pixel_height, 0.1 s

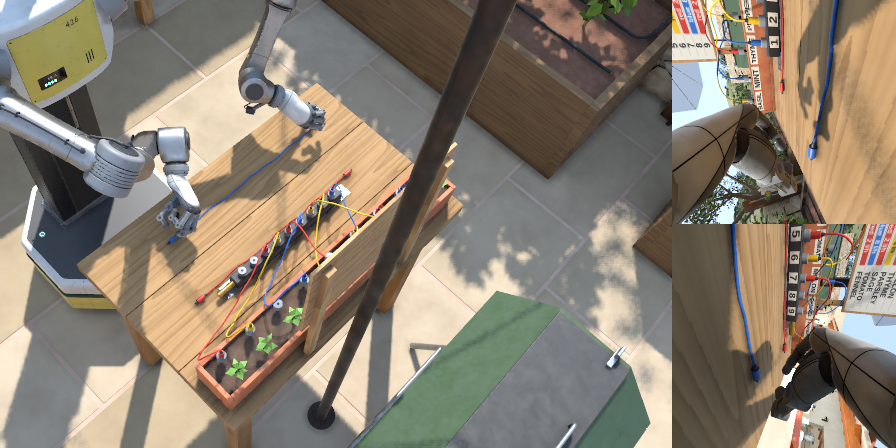R -248 1653 829, -46 57 -68, 82 0 -57, 10, tips 17 32 122, 18 70 124, 7 47 80, -10 44 71. L 135 1654 1235, 64 57 51, -63 0 78, 10, tips 17 -32 122, 18 -70 123, 6 -47 79, -11 -43 71. Base. Camera 1708, 10 88 47, 99 -11 0

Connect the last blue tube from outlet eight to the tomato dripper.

R171235027500498499501t500500500i500500500m499500500r500500500 L317120028500500500499t500501500i500500501m500500501r500500501
